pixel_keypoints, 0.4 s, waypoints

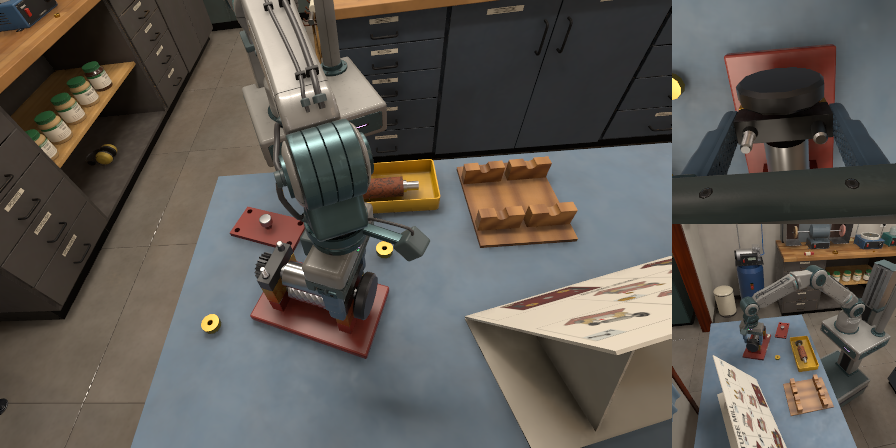R 17 86 505, 12 63 77, -36 75 -55, 71. Camera 548, -12 -62 -77

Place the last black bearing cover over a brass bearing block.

R502512500524543510497644489
